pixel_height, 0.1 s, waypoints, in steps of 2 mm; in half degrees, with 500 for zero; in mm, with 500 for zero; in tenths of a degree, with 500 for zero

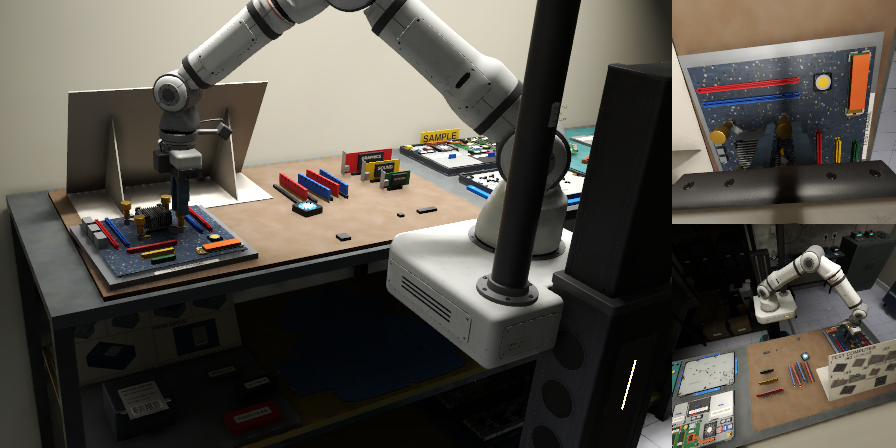R -270 495 1207, -1 100 0, 53 0 -84, 17. Base. Camera 1430, 2 39 92, 100 -6 0

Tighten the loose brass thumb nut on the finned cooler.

R179205469500510500483 B500500500
